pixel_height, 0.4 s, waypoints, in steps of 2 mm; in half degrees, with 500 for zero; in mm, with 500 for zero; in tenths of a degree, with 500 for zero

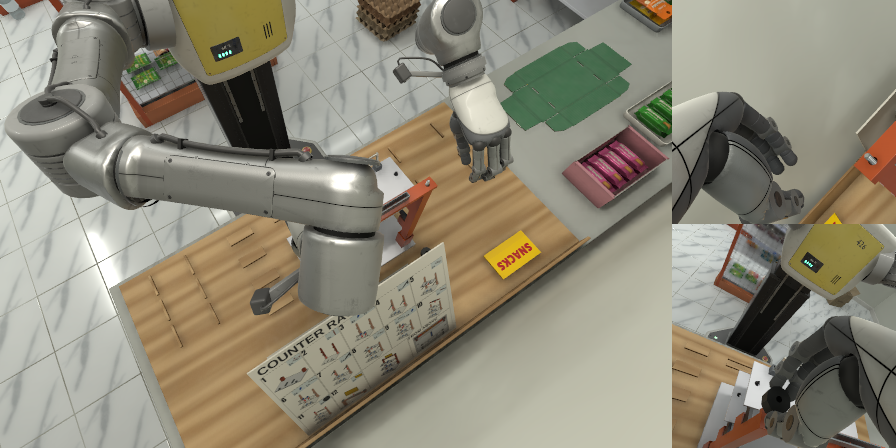R -54 536 188, 0 100 0, -33 0 94, 19, tips 16 32 133, 26 69 135, 7 66 135, -11 47 60. L 227 549 335, 23 95 -20, -32 27 91, 24, tips 15 -30 134, 25 -70 135, 7 -70 136, -12 -71 132. Base. Camera 1701, -2 92 38, 100 2 0

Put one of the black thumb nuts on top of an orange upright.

R319239577499491501485t500514496i499492498m499495498r500499500 L471165576t500500500i500500500m500500500 B500500500
